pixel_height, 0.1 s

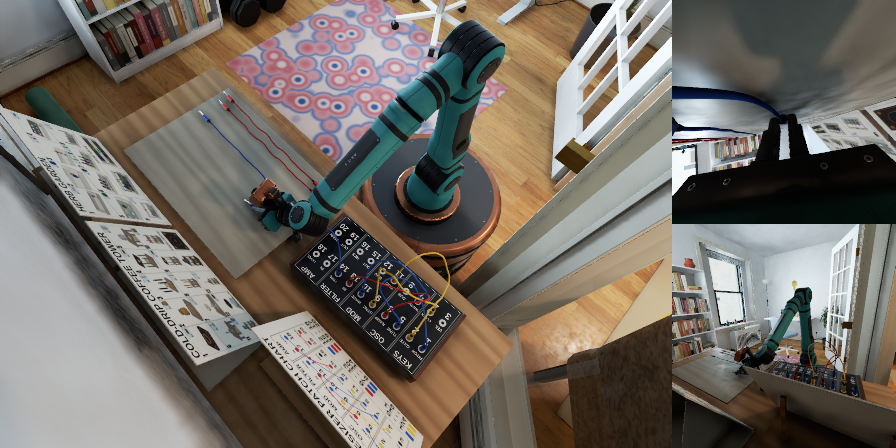R -168 1090 589, -69 57 44, -54 0 -84, 12. Base. Camera 1113, 5 89 44, 100 -6 0

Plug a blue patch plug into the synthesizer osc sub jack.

R256205030500500500488 B500500500
